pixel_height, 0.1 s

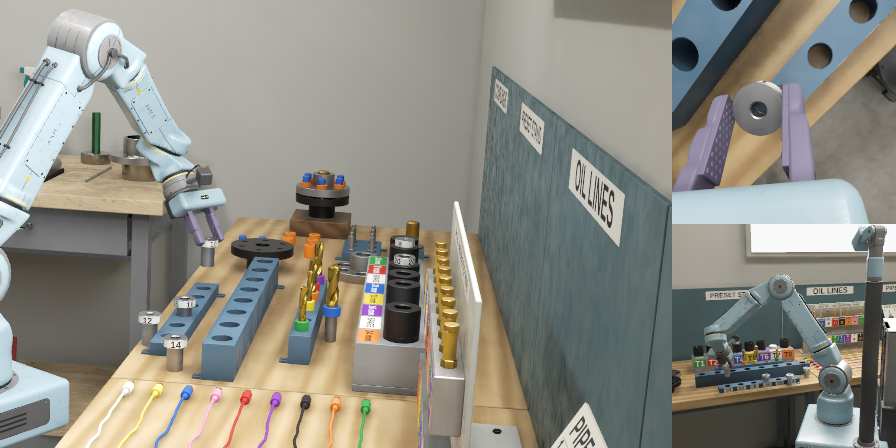R -220 443 1993, 43 82 -37, -66 1 -75, 35. Base. Camera 563, 1 20 98, 100 -6 0

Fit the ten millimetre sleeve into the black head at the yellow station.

R218223151500500500465
